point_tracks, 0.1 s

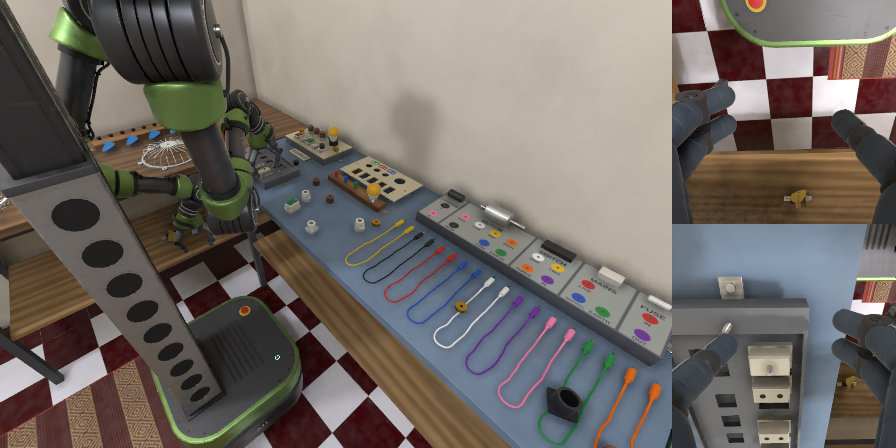R -236 -190 1045, -1 76 65, -71 45 -54, 68, tips 0 -43 145, 12 42 147, -12 43 147. L -504 76 1122, 0 76 65, -84 35 -41, 69, tips 0 44 145, 12 -42 147, -12 -42 147. Base. Camera 1413, 0 -76 -65
0: (260.2, 133.5, 0.966)
1: (275.9, 162.6, 1.068)
2: (254.3, 171.7, 1.021)
3: (0.000, -0.043, 0.145)
4: (0.012, 0.042, 0.147)
5: (-0.012, 0.043, 0.147)
10: (186.5, 218.6, 1.044)
11: (184.1, 248.6, 1.104)
12: (209.2, 239.3, 1.140)
13: (0.000, 0.044, 0.145)
14: (0.012, -0.042, 0.147)
15: (-0.012, -0.042, 0.147)
base: (0.000, 0.000, 0.000)

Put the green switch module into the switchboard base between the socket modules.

0: (271.7, 142.9, 0.918)
1: (286.8, 172.4, 1.020)
2: (265.4, 182.9, 0.970)
10: (186.5, 218.6, 1.044)
11: (184.0, 248.6, 1.103)
12: (209.3, 239.2, 1.141)
13: (0.000, 0.045, 0.145)
14: (0.012, -0.043, 0.147)
15: (-0.012, -0.043, 0.147)
